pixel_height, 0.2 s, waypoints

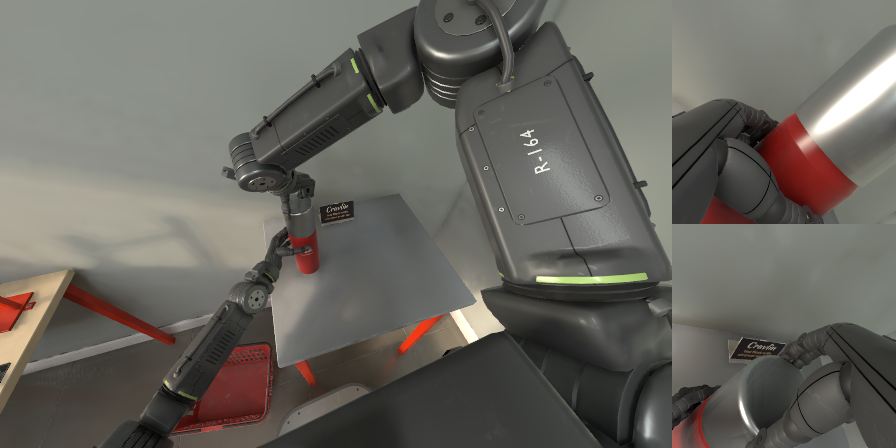R -94 372 389, 0 100 0, 40 0 92, 69, tips 11 -2 105, 21 79 106, 6 81 106, -8 36 47, -19 35 43. L -95 495 384, 88 0 47, 47 0 -88, 69, tips 12 1 105, 18 -80 106, 4 -81 106, -10 -81 103, -24 -78 91. Base. Camera 642, 0 75 66, 100 0 0

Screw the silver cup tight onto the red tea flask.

R296203271500502500488t499500500i501500500m501500500r500500500l500499501 L301236147500498500487t500501500i500499500m500499500r500499500l500500501 B500500500
